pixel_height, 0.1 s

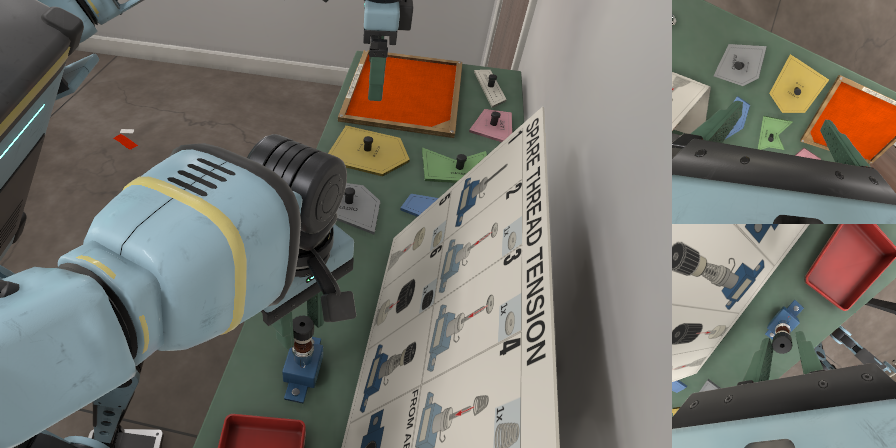R -26 509 365, 1 100 1, -75 1 -66, 34. L 74 423 786, 0 100 0, 6 0 100, 110. Camera 602, 2 69 72, 100 -3 0

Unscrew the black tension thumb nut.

R300324093500557500500 L375072180
